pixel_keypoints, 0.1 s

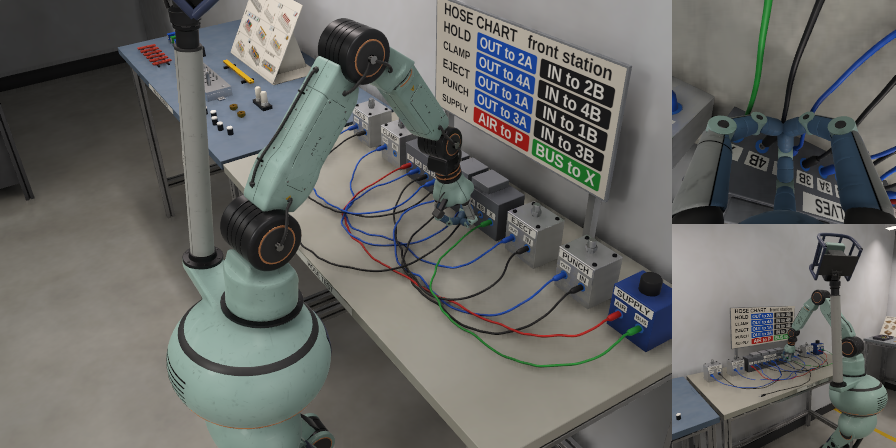R 303 -4 1692, 30 71 64, -51 -45 74, 0, tips 0 -10 133, 7 3 132, -3 4 132. Base. Camera 1004, -7 -83 -56

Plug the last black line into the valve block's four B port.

R615441502631502496619489507t500522479i474485469m527482466 B500500500
